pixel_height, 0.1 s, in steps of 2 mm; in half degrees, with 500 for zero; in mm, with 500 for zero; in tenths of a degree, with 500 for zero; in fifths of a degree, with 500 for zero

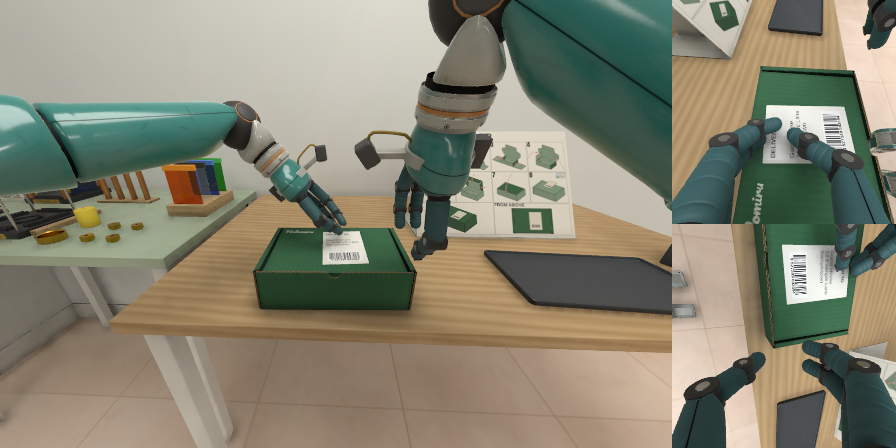R 106 135 275, 3 94 34, 0 -34 94, 40, tips 0 -29 146, 12 28 147, -12 28 147. L -1 176 396, 66 75 2, 0 2 -100, 14, tips 0 12 145, 12 -10 147, -12 -28 152. Base. Head 0 24. Camera 1060, 0 40 92, 100 0 0

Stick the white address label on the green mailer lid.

R444226470499500500500t500500500i500500500m500500500 L339228444499500500499t500500500m500504499 B500500500
